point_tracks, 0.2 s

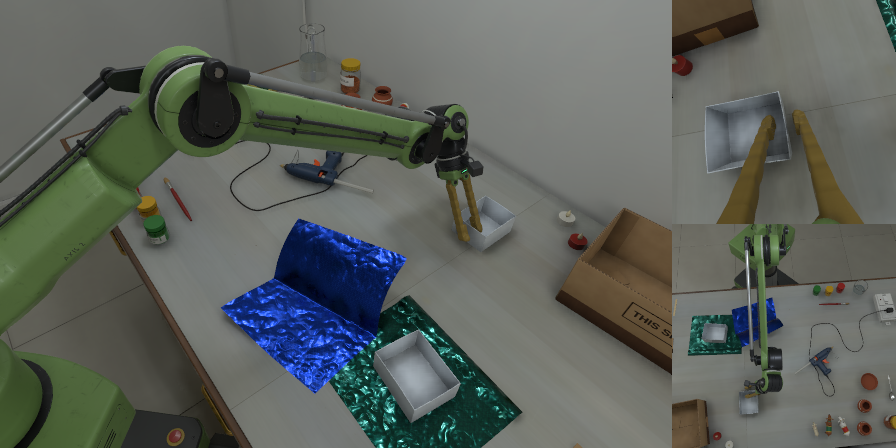R 307 15 1060, 31 89 33, -79 43 -44, 27. Camera 800, 0 -70 -71
0: (457.3, 181.3, 1.020)
1: (475.5, 225.0, 1.070)
2: (462.0, 234.0, 1.050)

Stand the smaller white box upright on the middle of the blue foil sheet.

0: (457.5, 182.5, 1.021)
1: (475.7, 226.1, 1.071)
2: (462.1, 235.1, 1.050)
